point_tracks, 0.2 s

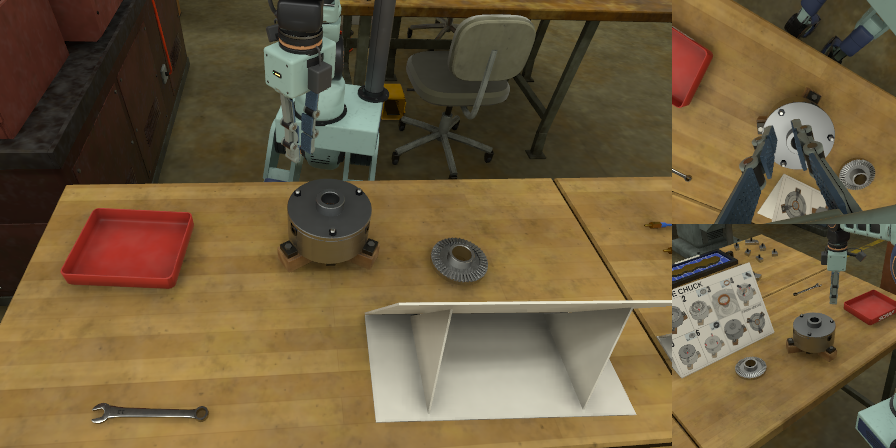R -62 -138 794, -6 68 73, 67 -52 54, 24. Base. Camera 1583, 6 -68 -73
0: (299.5, 81.8, 0.706)
1: (290.1, 149.6, 0.782)
2: (308.2, 138.8, 0.806)
base: (0.000, 0.000, 0.000)

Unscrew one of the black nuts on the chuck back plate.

0: (317.2, 90.1, 0.702)
1: (304.6, 156.1, 0.780)
2: (326.2, 148.1, 0.799)
